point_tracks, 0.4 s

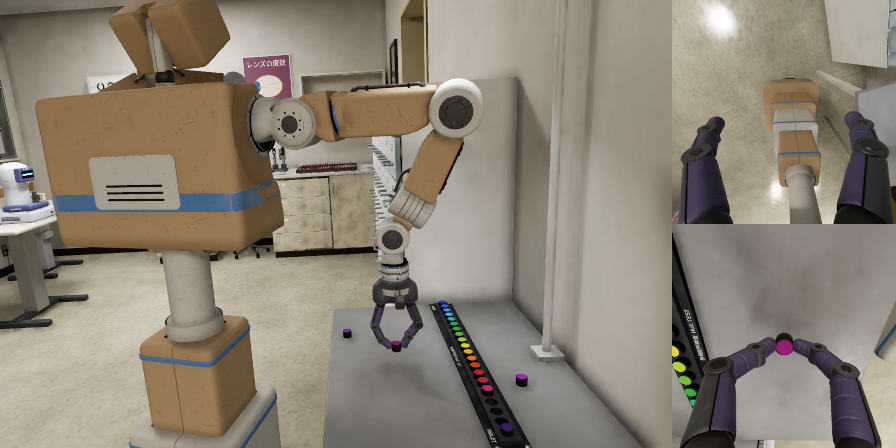R 128 250 965, 6 97 25, -100 5 5, 16, tips 0 -16 145, 0 16 146. L -266 -100 1371, 6 97 22, 96 1 -29, 126, tips 0 75 146, 0 -74 147. Base. Camera 523, -6 -97 -22
0: (393.8, 288.0, 0.936)
1: (403.9, 340.4, 0.965)
2: (387.1, 341.1, 0.966)
3: (0.000, -0.016, 0.145)
4: (0.000, 0.016, 0.146)
10: (242.4, 149.5, 1.345)
11: (268.7, 189.4, 1.350)
12: (225.0, 190.0, 1.393)
13: (0.000, 0.075, 0.146)
14: (0.000, -0.074, 0.147)
base: (0.000, 0.000, 0.000)

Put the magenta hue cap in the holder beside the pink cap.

0: (436.6, 299.8, 0.852)
1: (441.8, 355.0, 0.888)
2: (431.1, 355.5, 0.889)
3: (0.000, -0.007, 0.141)
4: (0.000, 0.001, 0.140)
10: (242.4, 149.5, 1.344)
11: (268.7, 189.4, 1.350)
12: (225.0, 190.0, 1.392)
base: (0.000, 0.000, 0.001)
